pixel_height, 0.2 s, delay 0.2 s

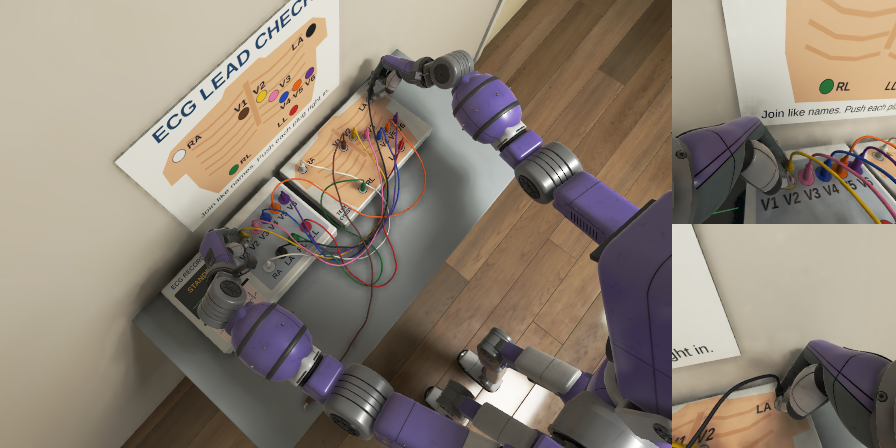R 82 990 634, -54 81 -25, -36 5 93, 0, tips 14 36 124, 16 57 125, 7 45 63, -10 43 56. L -215 976 265, 36 81 46, 80 -1 -60, 0, tips 15 -35 124, 18 -56 126, 7 -45 63, -10 -43 56. Base. Camera 1054, -1 96 29, 100 1 0

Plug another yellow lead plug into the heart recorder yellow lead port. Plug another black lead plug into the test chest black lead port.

R372092058500500499501t503528488i505473487m499500501r500500500 L241236073499500500499t503471487i504531484m500500500r500500500 B500500500
